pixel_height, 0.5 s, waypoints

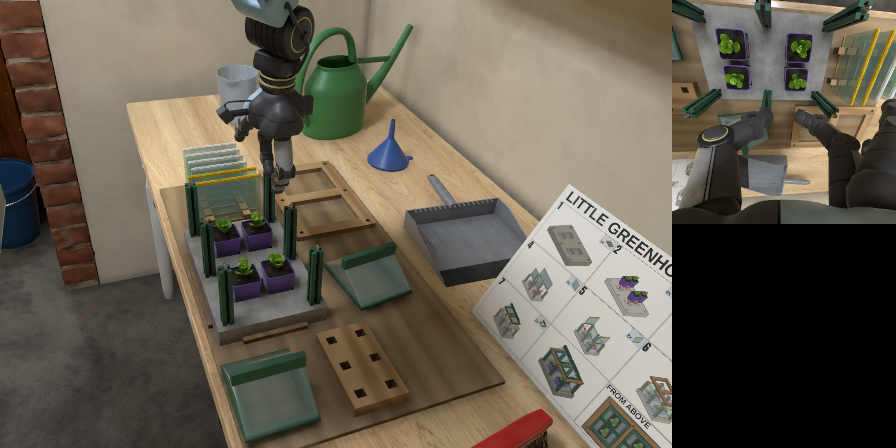R -79 560 948, -4 100 8, -38 -9 92, 28, tips 0 -27 176, 30 123 158, 0 24 178, -30 124 158. Base. Camera 787, 4 57 82, 100 -6 0

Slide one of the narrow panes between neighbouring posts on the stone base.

R231134217502500500499t500501500i500501499m500500500r500501499 B500500500
